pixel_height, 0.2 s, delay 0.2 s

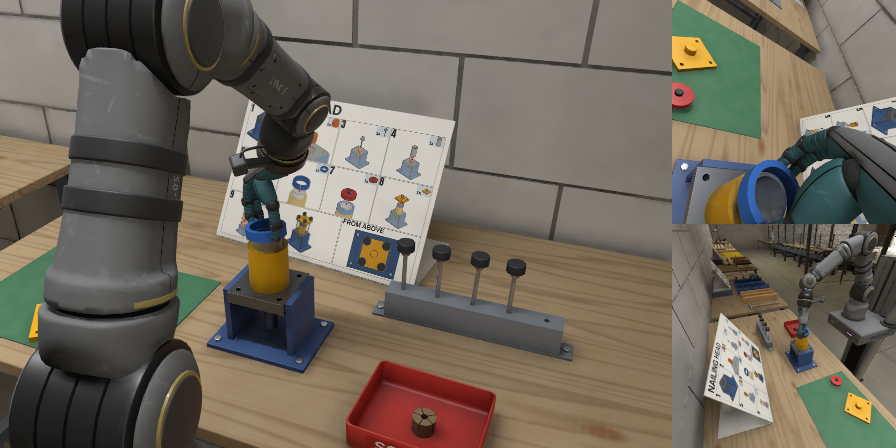R -97 413 765, 6 99 -11, -49 13 86, 51, tips 12 7 104, 20 70 105, 5 70 105. Base. Camera 605, 0 47 88, 100 0 0

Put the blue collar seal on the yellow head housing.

R265230186509500506485t501520497i499490499m500490498 B500500500
